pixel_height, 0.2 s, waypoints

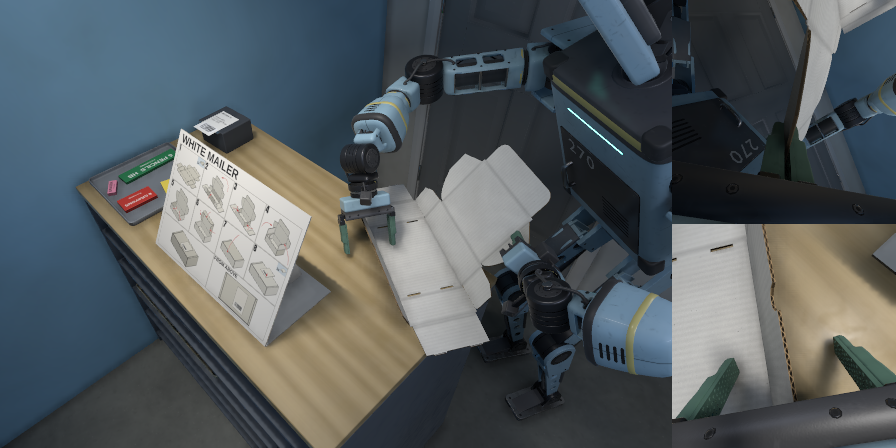R 69 817 750, 11 86 -49, -97 -2 -26, 104. L 365 691 644, 9 25 96, -79 -58 22, 2. Base. Camera 836, -1 71 71, 100 2 0

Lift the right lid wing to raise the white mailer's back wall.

R368247007501500503501 L522244115490500533498 B500500500
